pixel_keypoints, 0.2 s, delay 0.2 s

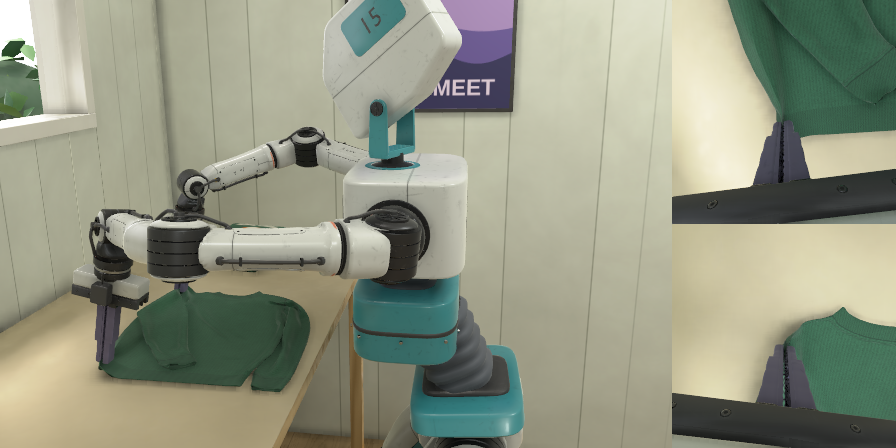R -379 150 1597, -17 94 29, 96 22 -16, 4. L -437 248 1236, -18 94 28, 97 22 -13, 2. Base. Camera 1379, -2 -97 -25

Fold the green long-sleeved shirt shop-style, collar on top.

R366519499350582499356586500 L291607493281692496273687495 B500500500
